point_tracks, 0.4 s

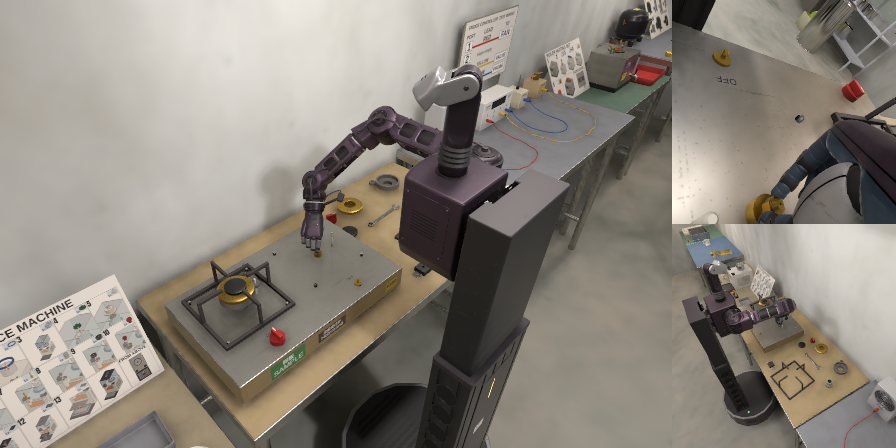R -55 75 1409, 0 79 61, -6 61 -79, 4, tips 13 27 104, 13 49 105, 6 37 61, -8 34 54, -18 33 49. Base. Camera 1030, 0 -79 -61
0: (315.8, 216.1, 1.336)
1: (317.1, 245.5, 1.418)
2: (316.3, 250.6, 1.399)
3: (0.013, 0.027, 0.104)
4: (0.013, 0.049, 0.105)
5: (0.006, 0.037, 0.061)
6: (-0.008, 0.034, 0.054)
7: (-0.018, 0.033, 0.049)
base: (0.000, 0.000, 0.000)

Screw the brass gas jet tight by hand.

0: (315.9, 216.2, 1.336)
1: (319.5, 246.8, 1.414)
2: (314.3, 249.6, 1.404)
3: (0.014, 0.040, 0.100)
4: (0.015, 0.037, 0.100)
5: (0.006, 0.037, 0.057)
6: (-0.008, 0.034, 0.051)
7: (-0.017, 0.033, 0.046)
